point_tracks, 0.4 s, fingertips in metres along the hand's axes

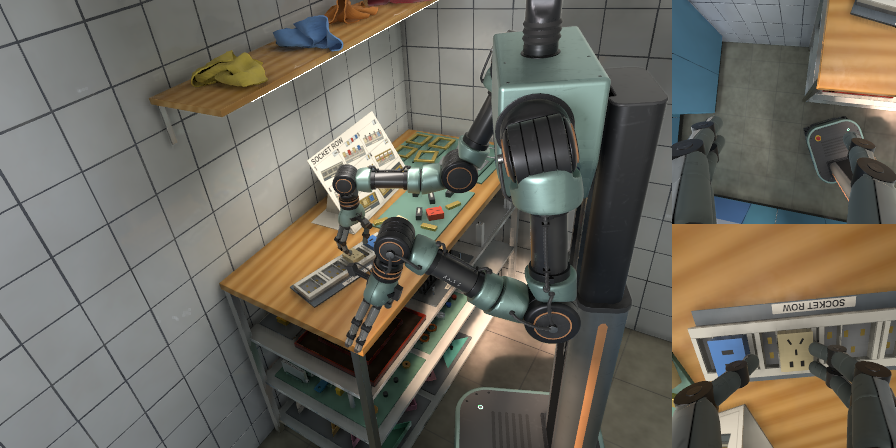R 63 65 1569, 15 82 56, -79 43 -43, 54, tips 0 -36 145, 12 35 146, -12 35 146. L 78 214 1090, -14 78 61, 55 -45 70, 126, tips 0 75 145, 12 -74 147, -12 -74 147. Base. Camera 1011, -15 -82 -56
0: (350.1, 211.9, 1.502)
1: (364.2, 238.4, 1.585)
2: (345.8, 249.1, 1.553)
3 thumb: (0.000, -0.036, 0.145)
4 index: (0.012, 0.035, 0.146)
5 middle: (-0.012, 0.035, 0.146)
10: (381.9, 282.4, 1.016)
11: (387.1, 302.5, 1.141)
12: (353.3, 342.2, 1.038)
13 thumb: (0.000, 0.075, 0.145)
14 index: (0.012, -0.074, 0.147)
15 middle: (-0.012, -0.074, 0.147)
base: (0.000, 0.000, 0.000)

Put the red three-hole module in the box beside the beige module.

0: (369.5, 197.2, 1.524)
1: (384.9, 226.6, 1.593)
2: (362.2, 231.7, 1.588)
10: (382.4, 282.1, 1.016)
11: (387.5, 302.3, 1.141)
12: (353.7, 341.8, 1.038)
